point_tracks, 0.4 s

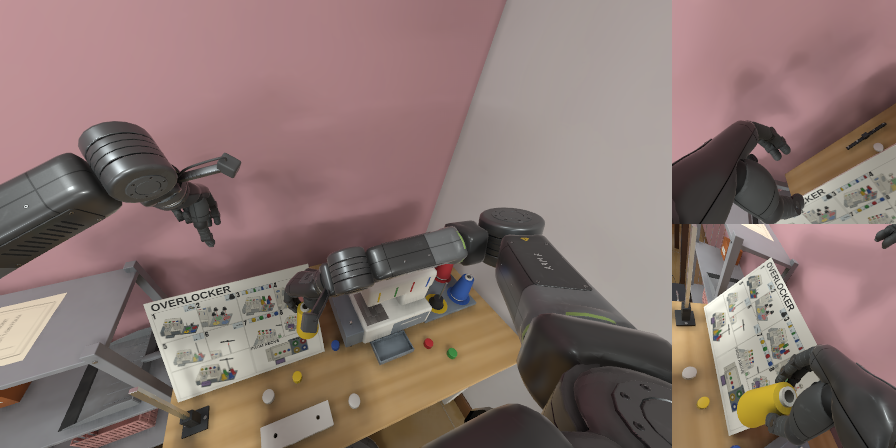R -75 207 540, -1 77 64, -87 -31 37, 34, tips 16 19 124, 23 69 125, 6 69 125, -10 42 56, -22 41 52. L -261 13 469, 0 77 64, 33 60 -73, 52, tips 15 -13 124, 24 -81 126, 6 -81 125, -10 -40 66, -21 -39 59. Base. Camera 779, 0 -77 -64
0: (299.0, 278.3, 0.463)
1: (313.3, 314.1, 0.530)
2: (294.7, 303.9, 0.550)
3: (0.016, 0.019, 0.124)
4: (0.023, 0.069, 0.125)
5: (0.006, 0.069, 0.125)
6: (-0.010, 0.042, 0.056)
7: (-0.022, 0.041, 0.052)
10: (185.5, 177.5, 0.392)
11: (208.8, 240.3, 0.443)
12: (211.2, 218.8, 0.495)
13: (0.015, -0.013, 0.124)
14: (0.024, -0.081, 0.126)
15: (0.006, -0.081, 0.125)
16: (-0.010, -0.040, 0.066)
17: (-0.021, -0.039, 0.059)
base: (0.000, 0.000, 0.000)

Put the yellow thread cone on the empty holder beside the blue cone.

0: (333.5, 241.8, 0.470)
1: (340.0, 281.5, 0.537)
2: (327.6, 273.0, 0.556)
3: (0.016, 0.034, 0.121)
4: (0.023, 0.063, 0.124)
5: (0.006, 0.061, 0.123)
7: (-0.022, 0.042, 0.051)
10: (185.8, 177.3, 0.392)
11: (209.0, 240.3, 0.443)
12: (211.4, 218.7, 0.495)
13: (0.015, -0.014, 0.124)
